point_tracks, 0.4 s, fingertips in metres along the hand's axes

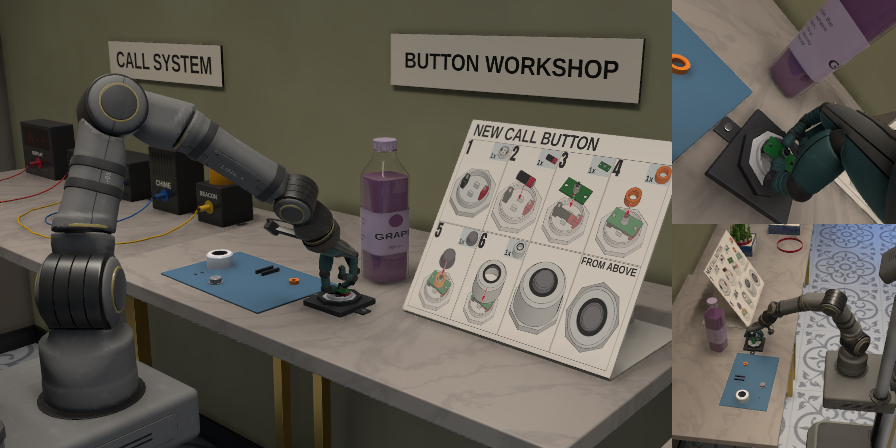R 7 119 1420, 1 96 27, 73 -19 65, 8, tips 14 25 90, 15 53 91, 5 38 54. Base. Camera 513, -1 -96 -26
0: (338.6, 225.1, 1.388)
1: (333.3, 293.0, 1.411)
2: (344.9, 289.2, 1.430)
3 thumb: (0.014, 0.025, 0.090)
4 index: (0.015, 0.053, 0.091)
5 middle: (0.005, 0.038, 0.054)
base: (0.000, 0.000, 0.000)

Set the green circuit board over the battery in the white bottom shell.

0: (338.5, 225.2, 1.388)
1: (332.8, 293.2, 1.411)
2: (345.1, 289.1, 1.430)
3 thumb: (0.014, 0.024, 0.090)
4 index: (0.015, 0.054, 0.091)
